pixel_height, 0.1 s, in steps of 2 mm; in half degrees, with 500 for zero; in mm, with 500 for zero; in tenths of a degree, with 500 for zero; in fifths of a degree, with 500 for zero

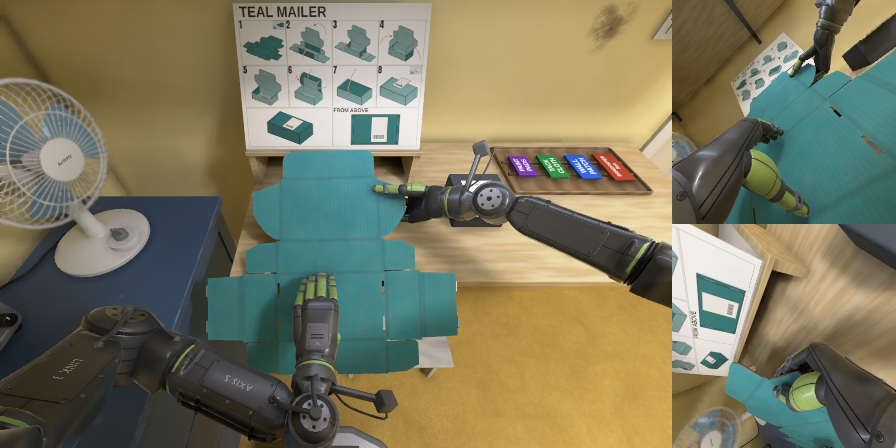R 88 435 475, -99 -6 16, 5 81 59, 0, tips 16 39 124, 24 52 125, 5 51 126, -12 51 122, -27 50 109. L -16 555 266, 0 77 63, -1 63 -77, 96, tips 15 12 123, 21 -106 124, 4 -107 125, -13 -107 122, -28 -104 102. Base. Head 0 49. Camera 1410, 0 75 66, 100 0 0

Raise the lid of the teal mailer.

R375177497502500501500t502530485i496486493m500490495r501496498l500499500 L331310427500500500500t500500500i500500500m500501500 B500500500
